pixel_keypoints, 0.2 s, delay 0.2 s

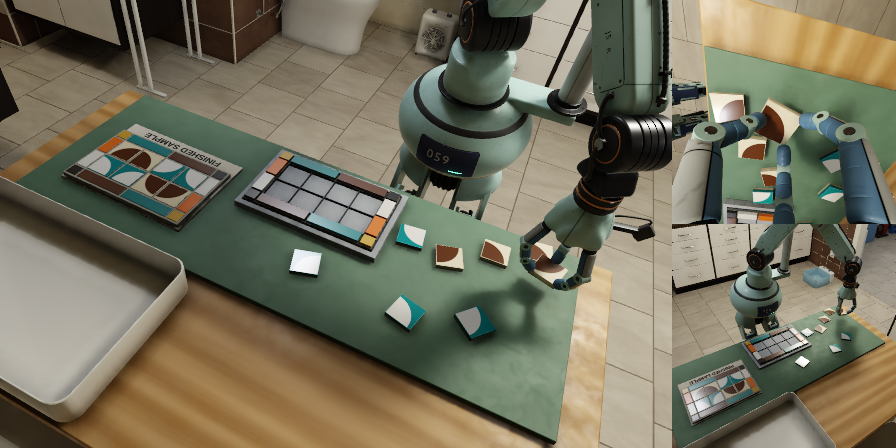R 350 71 797, -10 69 72, -68 48 -55, 43, tips 0 -32 147, 25 14 147, -25 14 147. Base. Camera 1516, 9 -69 -72

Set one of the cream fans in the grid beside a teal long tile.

R678451524661523511640535532t500513495i483490492m518490492 B500500500
